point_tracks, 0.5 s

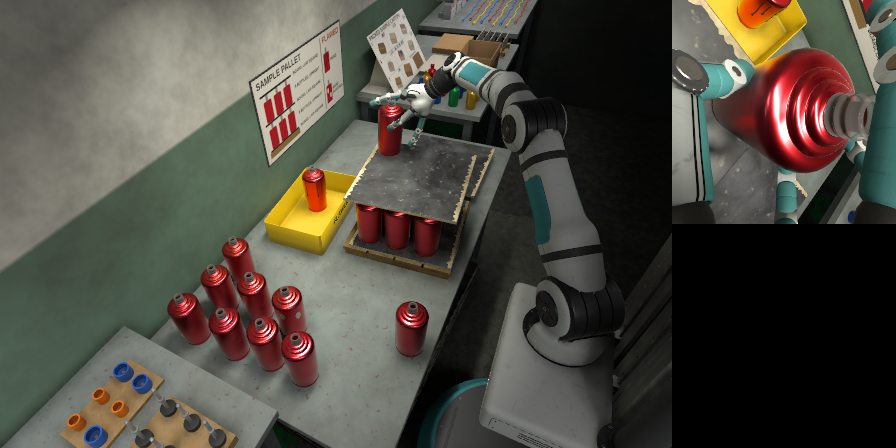R 190 -338 1319, -61 38 69, 34 -66 67, 77, tips 0 -49 146, 89 -29 145, 31 40 147, -22 35 146, -89 -29 145. Base. Camera 1040, -8 -72 -69
0: (422.1, 95.9, 1.236)
1: (390.1, 125.8, 1.287)
2: (397.5, 111.0, 1.352)
3: (0.000, -0.049, 0.146)
4: (0.089, -0.029, 0.145)
5: (0.031, 0.040, 0.147)
6: (-0.022, 0.035, 0.146)
7: (-0.089, -0.029, 0.145)
base: (0.000, 0.000, 0.000)

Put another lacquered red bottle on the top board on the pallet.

0: (425.3, 84.2, 1.209)
1: (392.0, 116.2, 1.255)
2: (400.3, 99.9, 1.328)
3: (0.000, -0.055, 0.146)
4: (0.097, -0.032, 0.141)
5: (0.034, 0.046, 0.146)
6: (-0.028, 0.042, 0.146)
7: (-0.097, -0.031, 0.141)
